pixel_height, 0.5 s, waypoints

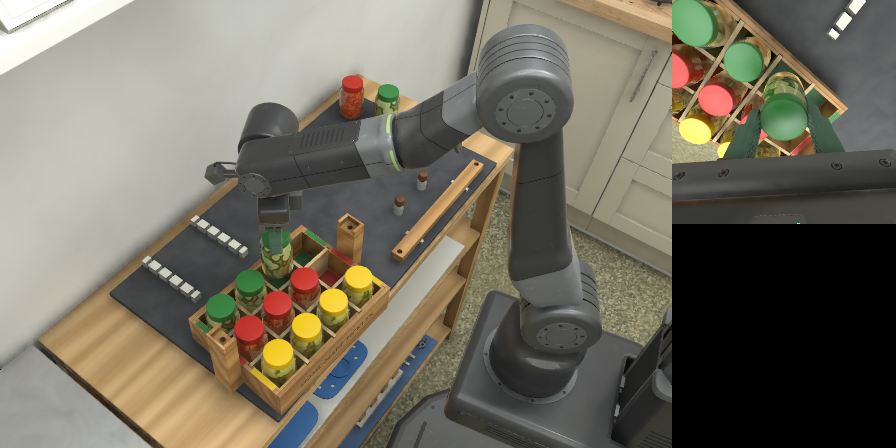R -77 875 710, 0 100 1, -7 -1 100, 47. Base. Camera 1056, 2 77 64, 100 -3 0

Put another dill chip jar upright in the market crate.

R276257116500500500490 B500500500
